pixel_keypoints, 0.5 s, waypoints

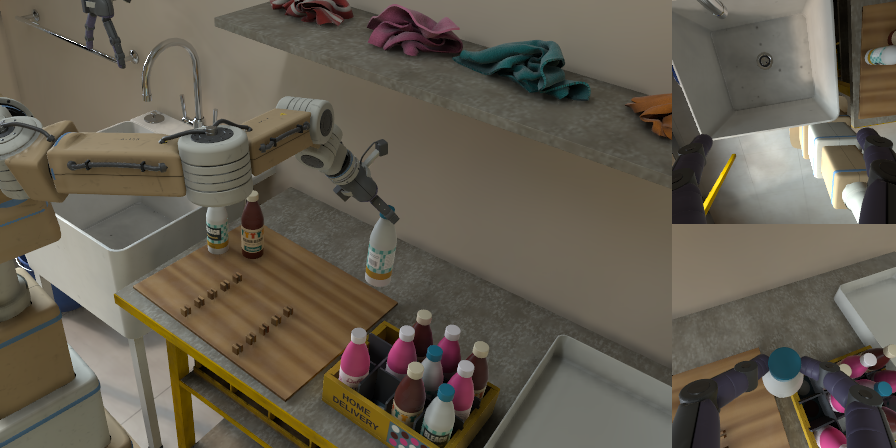R 96 -25 1227, 53 45 72, 48 54 -69, 22, tips 0 -19 145, 0 19 146. L -556 -412 1539, -7 81 58, 71 45 -54, 126, tips 0 75 146, 0 -74 147. Base. Camera 1051, 7 -81 -58

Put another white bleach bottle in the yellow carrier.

R538441451569487446575499453t500519492i500471486 L263169500286258500255230500 B500500500
